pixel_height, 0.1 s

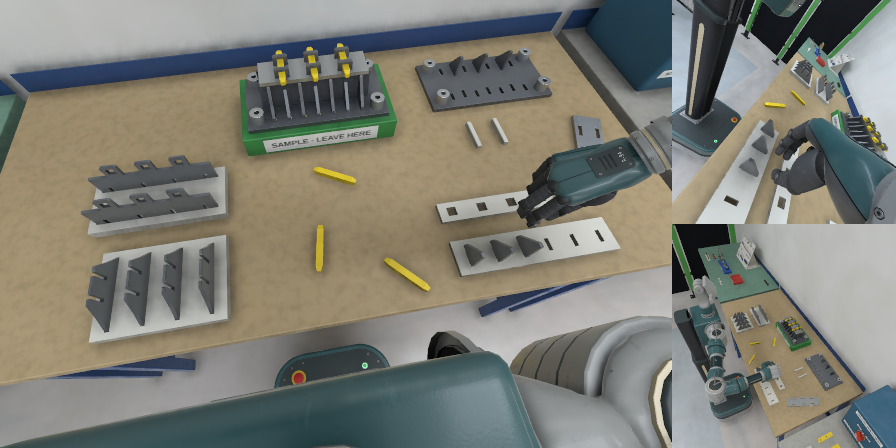R 325 439 228, -6 100 1, -99 -6 -15, 19, tips 15 30 125, 24 63 126, 7 64 126, -10 40 66, -22 39 59. Base. Head -10 64. Camera 534, 0 90 44, 100 0 0

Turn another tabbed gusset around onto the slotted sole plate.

R545229088499500502501t500500500i500501500m500500500r500500500l500500500 B500500500 E500499
